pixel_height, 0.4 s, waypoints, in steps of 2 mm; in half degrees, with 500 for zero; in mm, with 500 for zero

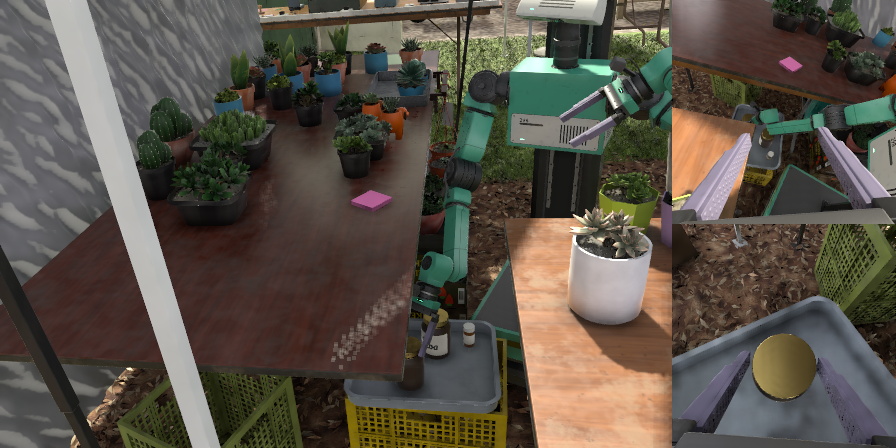R 94 1051 1256, -41 81 -43, -73 0 68, 80. L 488 487 1287, -77 59 23, 4 -32 95, 80. Camera 1443, -5 47 88, 100 10 0

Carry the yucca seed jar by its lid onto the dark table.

R408345196499500501460 L570128478
